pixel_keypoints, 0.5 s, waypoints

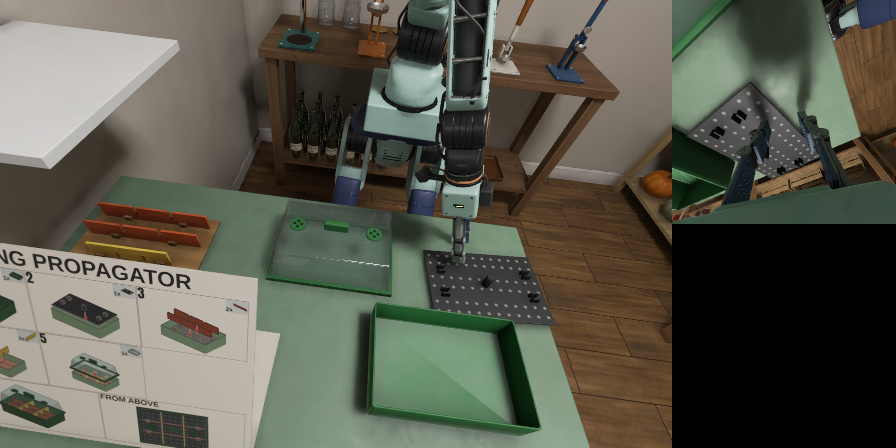R 275 45 703, 23 72 65, 41 -68 61, 50. Base. Camera 584, 7 -65 -76

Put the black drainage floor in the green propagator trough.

R642460426 B500500500
